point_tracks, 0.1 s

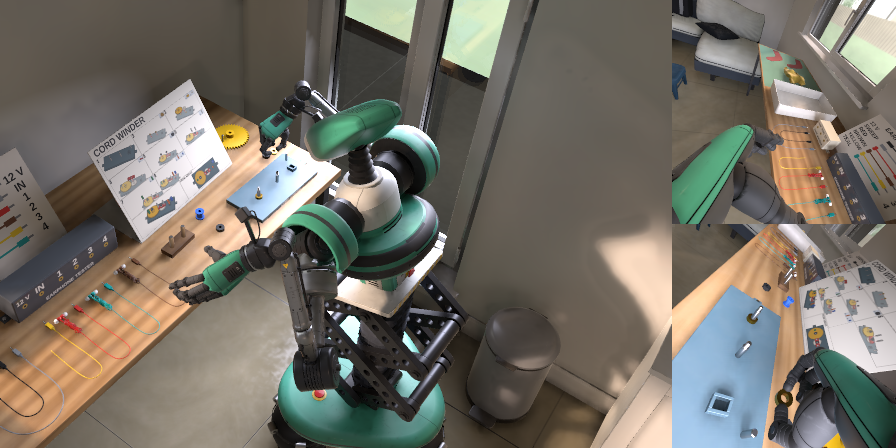R -198 -223 2363, -15 68 72, -75 40 -53, 8, tips 18 30 106, 18 62 108, 6 44 67, -10 42 60, -21 41 54. L -313 97 1633, -72 -3 69, 51 -69 51, 96, tips 15 12 123, 21 -106 124, 4 -106 125, -13 -107 122, -28 -104 102. Base. Camera 1613, 8 -69 -72
0: (275.3, 122.6, 2.276)
1: (275.4, 150.7, 2.370)
2: (268.3, 153.8, 2.355)
3: (0.018, 0.030, 0.106)
4: (0.018, 0.062, 0.108)
5: (0.006, 0.044, 0.067)
6: (-0.010, 0.042, 0.060)
7: (-0.021, 0.041, 0.054)
10: (225.5, 271.6, 1.550)
11: (207.2, 248.7, 1.662)
12: (174.6, 287.1, 1.603)
13: (0.015, 0.012, 0.123)
14: (0.021, -0.106, 0.124)
15: (0.004, -0.106, 0.125)
16: (-0.013, -0.107, 0.122)
17: (-0.028, -0.104, 0.102)
base: (0.000, 0.000, 0.000)

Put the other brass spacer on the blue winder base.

0: (273.2, 128.1, 2.234)
1: (276.8, 159.1, 2.319)
2: (272.4, 162.0, 2.308)
3: (0.018, 0.033, 0.104)
4: (0.019, 0.057, 0.107)
5: (0.006, 0.044, 0.066)
6: (-0.011, 0.042, 0.058)
7: (-0.021, 0.041, 0.052)
10: (225.4, 271.6, 1.550)
11: (207.1, 248.8, 1.662)
12: (174.5, 287.2, 1.603)
